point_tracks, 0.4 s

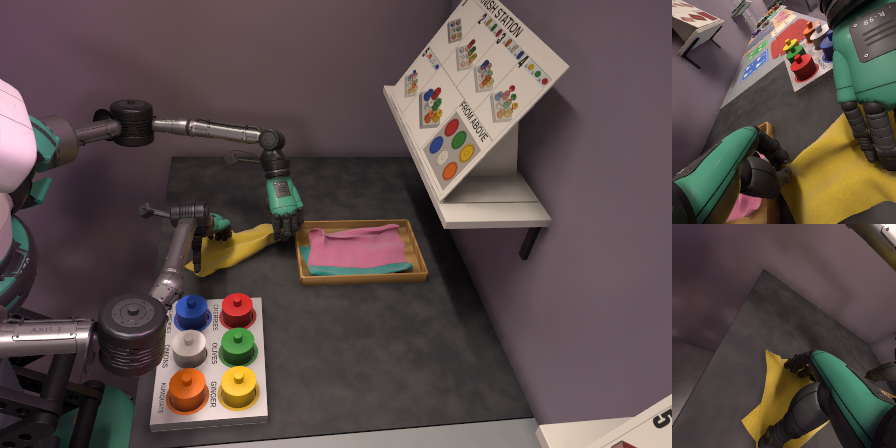R -306 63 1293, -10 77 64, 15 -62 77, 96, tips 15 -10 124, 21 103 125, 5 105 126, -13 104 122, -28 99 105. L -141 23 1322, -8 77 63, -36 -61 70, 0, tips 14 -45 122, 21 -56 126, 4 -56 124, -13 -52 122, -27 -54 109. Base. Camera 1694, 10 -77 -64
0: (201.7, 209.8, 1.216)
1: (196.2, 266.7, 1.248)
2: (212.5, 234.1, 1.337)
3: (0.015, -0.010, 0.124)
4: (0.021, 0.103, 0.125)
5: (0.005, 0.105, 0.126)
6: (-0.013, 0.104, 0.122)
7: (-0.028, 0.099, 0.105)
10: (277.2, 192.1, 1.247)
11: (275.2, 229.9, 1.329)
12: (277.5, 235.2, 1.315)
13: (0.014, -0.045, 0.122)
14: (0.021, -0.056, 0.126)
15: (0.004, -0.056, 0.124)
16: (-0.013, -0.052, 0.122)
17: (-0.027, -0.054, 0.109)
base: (0.000, 0.000, 0.000)

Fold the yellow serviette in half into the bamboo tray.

0: (202.1, 208.3, 1.212)
1: (196.9, 265.3, 1.244)
2: (212.3, 232.4, 1.333)
3: (0.015, -0.009, 0.124)
5: (0.002, 0.105, 0.125)
7: (-0.028, 0.102, 0.104)
10: (277.5, 192.2, 1.247)
11: (275.4, 230.1, 1.330)
12: (277.8, 235.3, 1.316)
13: (0.017, -0.059, 0.116)
14: (0.021, -0.043, 0.121)
15: (0.005, -0.053, 0.122)
